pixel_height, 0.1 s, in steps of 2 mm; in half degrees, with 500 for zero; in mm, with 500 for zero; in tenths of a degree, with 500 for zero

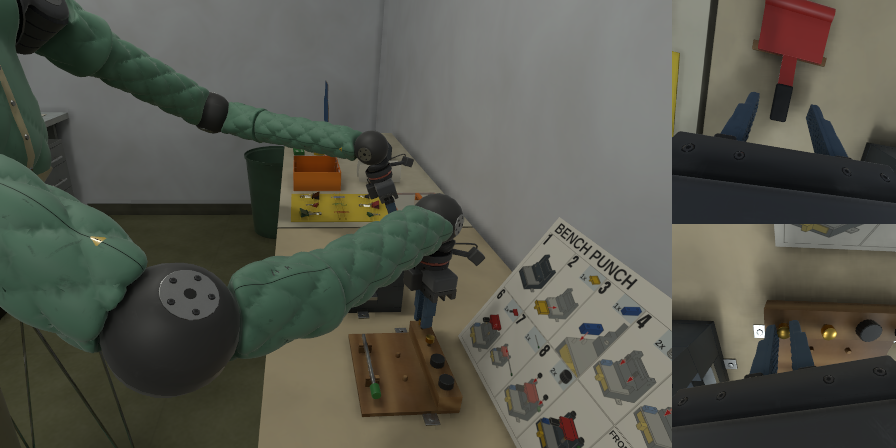R 185 509 708, 0 100 0, 34 0 -94, 15. L 177 480 1133, 37 93 3, 8 0 -100, 57. Base. Camera 1349, 1 41 91, 100 -3 0

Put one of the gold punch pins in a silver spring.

R423315423500500500485 L393216435
